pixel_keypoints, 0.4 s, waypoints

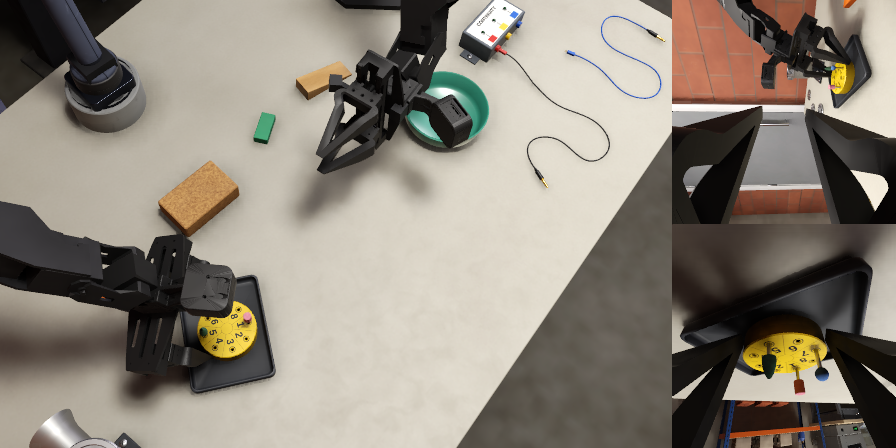R -149 121 804, 45 39 80, 10 -91 39, 66. L -8 -74 767, -57 75 -34, 1 42 91, 34. Camera 807, 4 -43 -90

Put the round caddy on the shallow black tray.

R281580444347690449362581452 L549293500
